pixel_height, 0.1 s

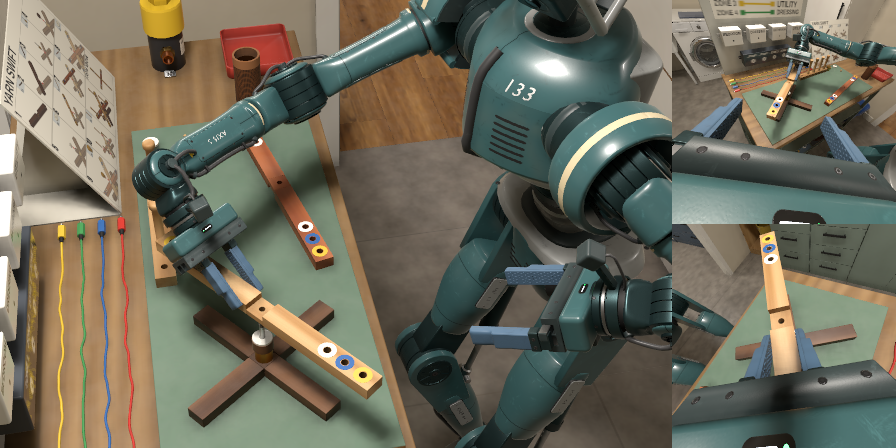R -137 1077 997, 57 64 -51, -66 0 -75, 32. L 190 891 805, -84 39 38, 45 11 88, 110. Base. Camera 1221, 0 69 73, 100 0 0

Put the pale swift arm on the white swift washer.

R241296138499501499469 L499304330 B500500500
